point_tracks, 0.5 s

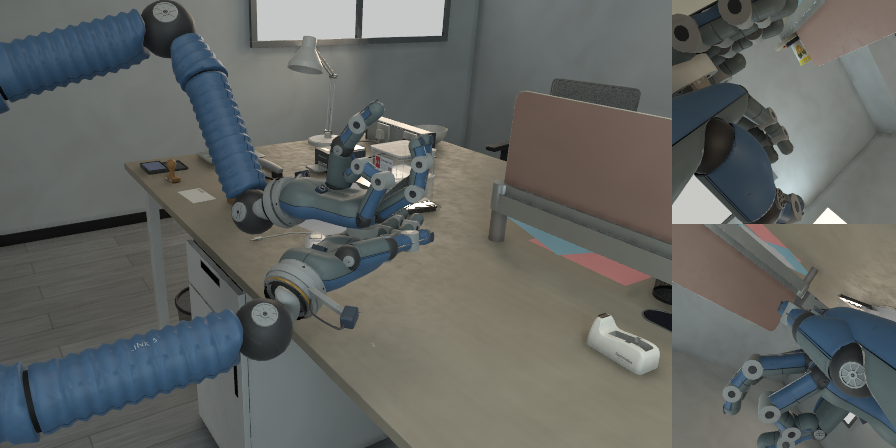R 70 -81 940, 31 -95 11, 43 24 87, 46, tips 92 165 119, 46 229 155, 8 245 162, -30 232 155. L 91 -140 919, 43 -72 -54, -74 -63 25, 64, tips 26 -30 198, 42 -119 200, 11 -120 199, -18 -64 106. Camera 625, 2 -93 -37
0: (356.8, 243.9, 0.927)
1: (372.0, 164.5, 0.912)
2: (387.3, 177.8, 0.969)
3: (0.092, 0.165, 0.119)
4: (0.046, 0.229, 0.155)
5: (0.008, 0.245, 0.162)
6: (-0.030, 0.232, 0.155)
10: (358.6, 190.4, 0.984)
11: (373.5, 115.7, 0.930)
12: (415.1, 147.8, 0.908)
13: (0.026, -0.030, 0.198)
14: (0.042, -0.119, 0.200)
15: (0.011, -0.120, 0.199)
16: (-0.018, -0.064, 0.106)

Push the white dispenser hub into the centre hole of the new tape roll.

0: (355.6, 230.5, 0.920)
1: (375.2, 151.4, 0.907)
2: (388.1, 165.9, 0.963)
5: (0.008, 0.241, 0.167)
6: (-0.031, 0.226, 0.161)
10: (364.6, 204.8, 1.009)
11: (373.3, 132.7, 0.952)
12: (415.5, 161.7, 0.930)
13: (0.027, -0.029, 0.198)
14: (0.042, -0.120, 0.200)
